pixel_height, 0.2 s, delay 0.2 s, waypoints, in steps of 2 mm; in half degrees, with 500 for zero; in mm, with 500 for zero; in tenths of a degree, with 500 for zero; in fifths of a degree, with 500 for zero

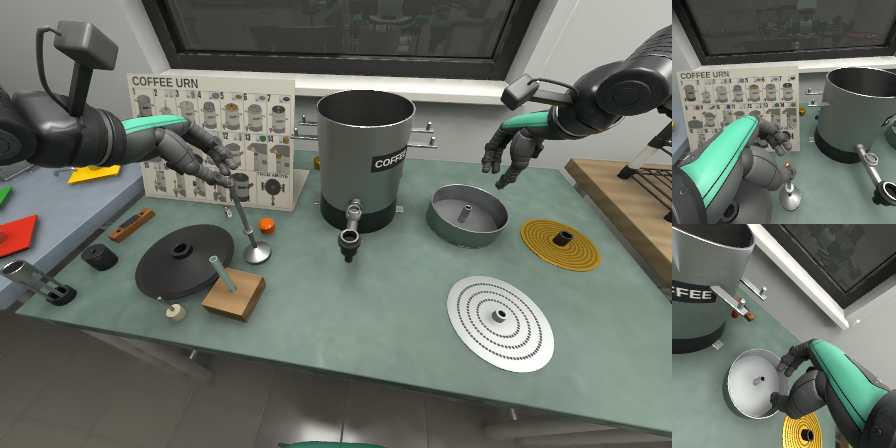R 294 260 372, 1 100 3, 7 -3 100, 32, tips 15 23 124, 24 70 125, 6 70 125, -10 40 66, -21 39 60. L -178 217 319, 54 83 15, 16 7 -98, 20, tips 15 -29 124, 24 -65 125, 6 -64 125, -10 -40 66, -22 -39 60. Base. Head 2 30. Camera 1168, -1 72 69, 100 1 0

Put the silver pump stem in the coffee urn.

R496173454t500500500i500500500m500500500r500500500l501500499 L229186462499501500490t500495499i500505500m501504500r500500501l500500500 B500500500
